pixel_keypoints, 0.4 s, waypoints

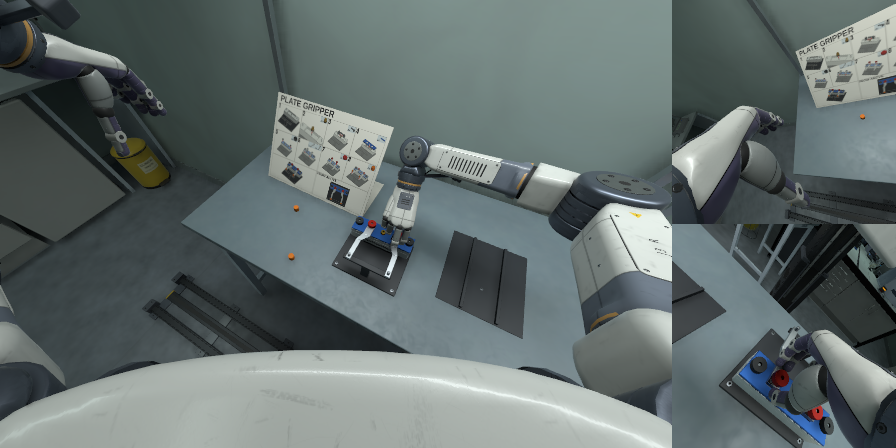R 178 27 633, 0 58 82, -32 78 -55, 31, tips 15 24 125, 24 70 126, 6 71 126, -10 40 66, -21 39 60. L -331 -165 380, 0 58 82, -1 82 -58, 96, tips 15 12 123, 21 -106 124, 4 -106 125, -13 -107 122, -28 -104 102. Camera 628, 0 -58 -82

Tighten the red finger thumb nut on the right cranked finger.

R573473500563505495560521506t500506500i500494500m500494500r500500500l501500499 L238222501
